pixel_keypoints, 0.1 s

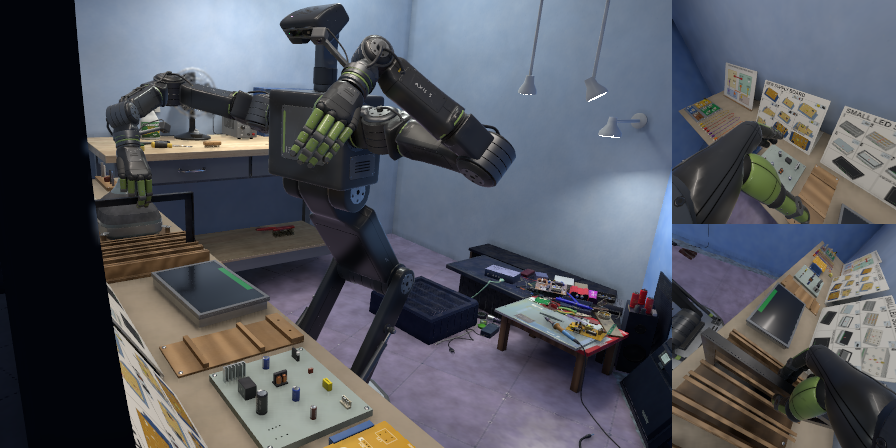R -508 -61 1316, -16 89 42, 55 43 -71, 11, tips 15 33 125, 24 59 126, 6 61 125, -10 40 66, -21 39 60. L -61 -134 876, -59 77 24, 1 -29 96, 96, tips 15 12 123, 21 -106 124, 4 -106 125, -13 -107 122, -28 -104 102. Base. Camera 513, 5 -96 -29

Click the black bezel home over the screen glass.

R305399500304461497306466503t500505500i500493499m500495500r500500500l501500500 L505298500466377500462392500 B500500500
